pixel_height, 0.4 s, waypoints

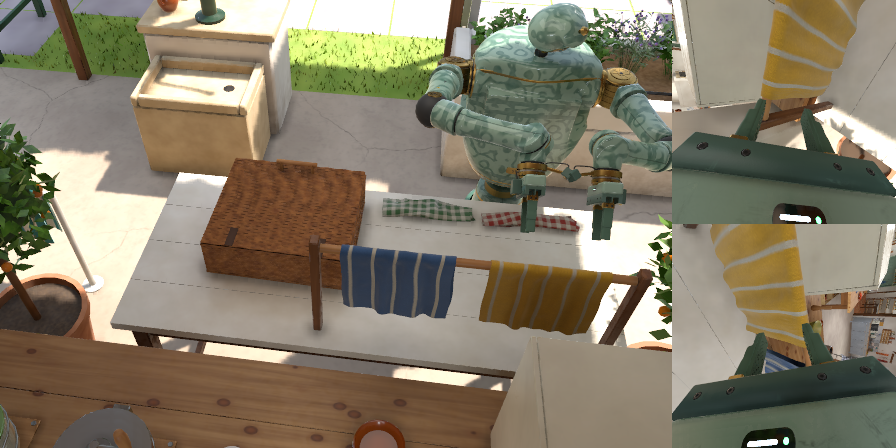R 458 1094 1009, -9 64 -76, -9 -76 -64, 50. L 625 1093 982, -11 65 -75, 8 76 64, 50. Base. Camera 1474, 0 73 68, 100 0 0

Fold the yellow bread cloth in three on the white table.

R527227379 L600235381 B523476501
